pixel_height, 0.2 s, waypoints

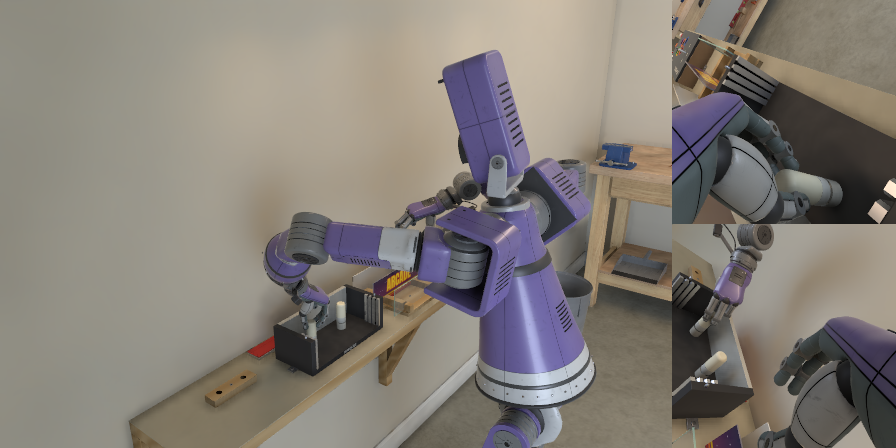R 201 678 1642, -35 93 14, -92 -31 -24, 44, tips 15 17 124, 24 76 125, 6 76 125, -10 40 66. L -92 851 1460, -19 97 18, -86 -8 -51, 19, tips 20 -28 125, 24 -62 125, 5 -61 124, -10 -43 56. Base. Camera 941, -1 36 93, 100 3 0

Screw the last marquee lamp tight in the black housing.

R410236263500500500501t500500500i500500500m500500500r500500500 L311321091489551510485t496478492i499508497m501507497r500500500 B500500500
